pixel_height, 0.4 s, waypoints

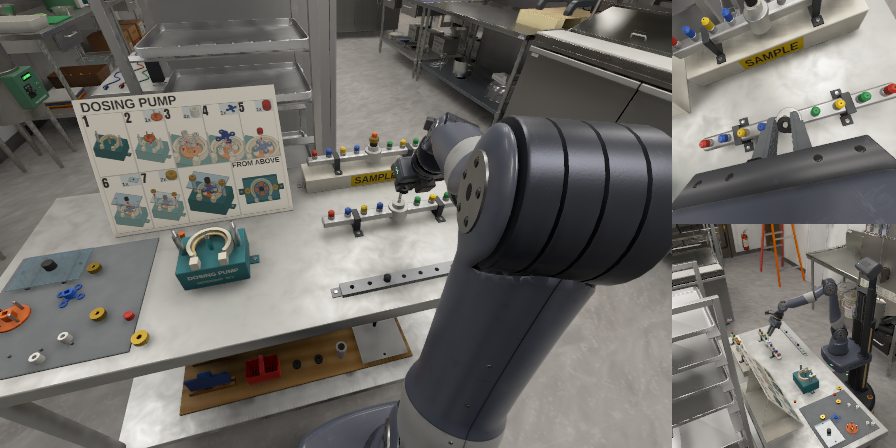R 166 422 581, -13 83 55, 98 1 21, 20. Base. Camera 543, 0 69 73, 100 0 0

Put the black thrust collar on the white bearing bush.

R401186108500500500480
